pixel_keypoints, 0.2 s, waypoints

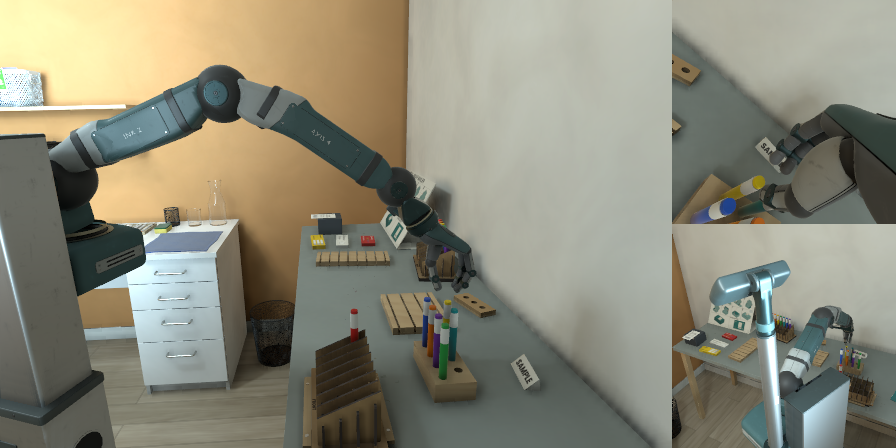R 230 124 851, 1 97 26, 100 -2 2, 22, tips 15 28 124, 24 65 126, 7 65 126. Base. Camera 534, -2 -97 -26

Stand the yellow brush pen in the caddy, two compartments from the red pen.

R613509503598592503622591503t500501500i500500500 B500500500
